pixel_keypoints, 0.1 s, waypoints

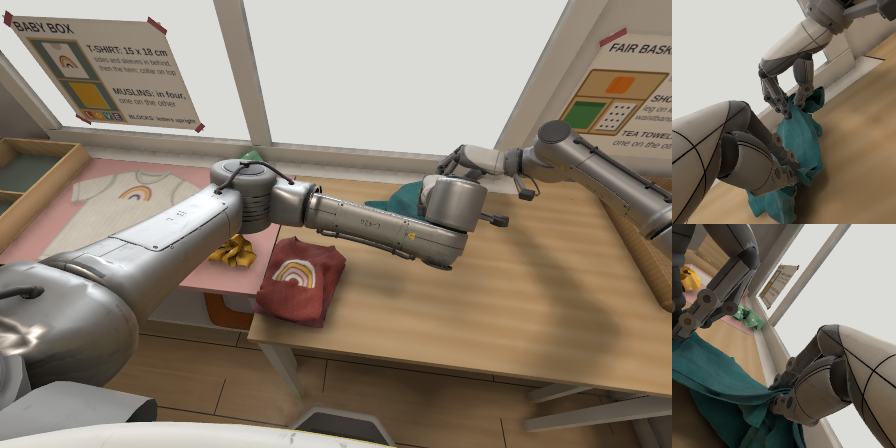R 280 -110 772, -41 38 83, -78 -61 -11, 0, tips 17 40 135, 25 55 136, 10 58 137, -11 52 132. L 224 -24 690, 2 49 87, -16 86 -48, 0, tips 17 -44 135, 26 -55 136, 3 -51 134, -11 -50 131. Base. Head 9 52. Camera 1485, 0 -62 -79

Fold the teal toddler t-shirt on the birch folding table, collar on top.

R663380419624425433620420436t507547474i492473486m496484491r500499499 L606413440592470453593459452t507454472i492527486m503510494r500497500 B501499500 E502500
